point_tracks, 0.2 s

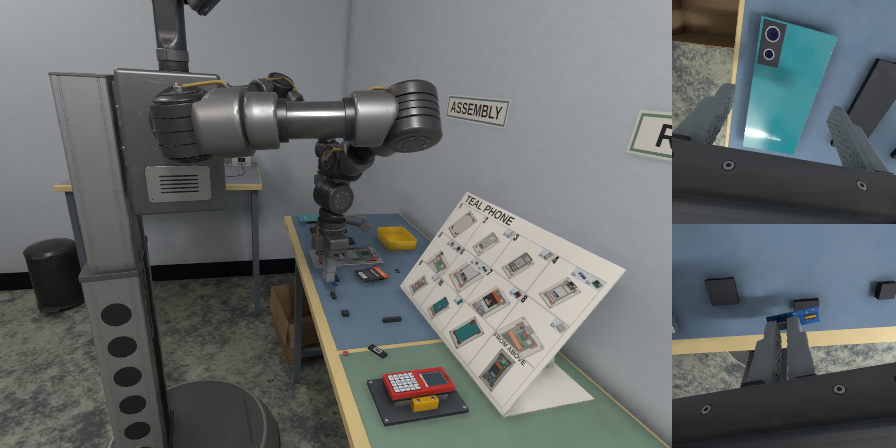R -18 129 930, -5 93 36, 38 35 -86, 8. L -41 -76 1422, -5 94 35, 26 35 -90, 88. Base. Camera 500, 6 -93 -35
0: (330.4, 230.1, 0.888)
1: (326.0, 271.6, 0.942)
2: (330.0, 276.8, 0.918)
10: (325.8, 172.5, 1.380)
11: (327.8, 207.5, 1.373)
12: (321.2, 199.1, 1.471)
base: (0.000, 0.000, 0.000)

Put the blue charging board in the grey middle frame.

0: (329.8, 217.6, 0.935)
1: (326.1, 258.0, 0.988)
2: (329.1, 262.2, 0.966)
10: (325.7, 172.6, 1.381)
11: (327.8, 207.6, 1.374)
12: (321.2, 199.1, 1.471)
